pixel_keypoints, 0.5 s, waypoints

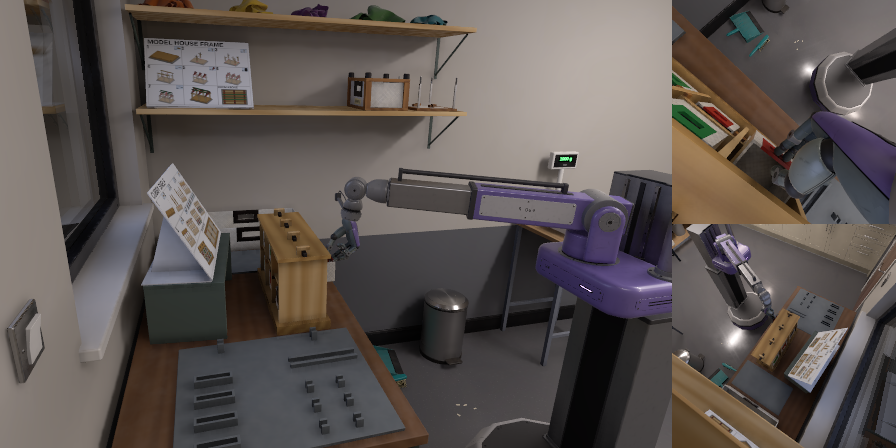R -15 98 1444, -71 71 -2, 62 64 45, 14, tips 15 33 122, 23 62 123, 6 62 123, -8 31 77, -18 32 69. Base. Camera 757, 3 -95 -31

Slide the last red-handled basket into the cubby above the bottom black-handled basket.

R526520513491537500495550499t500500500i500499500m500500500r500500500l501501501
